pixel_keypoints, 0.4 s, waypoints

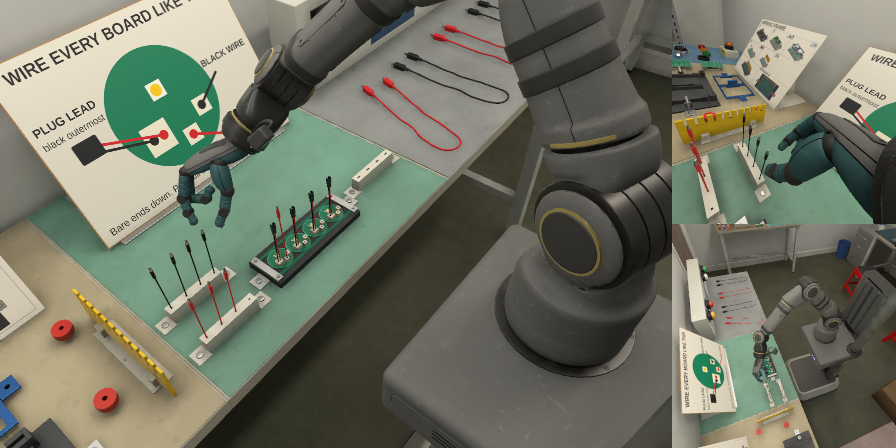R -176 -8 720, -4 95 30, -99 -8 14, 13, tips 13 21 105, 13 58 105, 5 37 62. Base. Camera 635, -4 -68 -73

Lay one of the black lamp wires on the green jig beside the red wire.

R365366510378498510358495509t500500500i499500500m500500500 B500500500
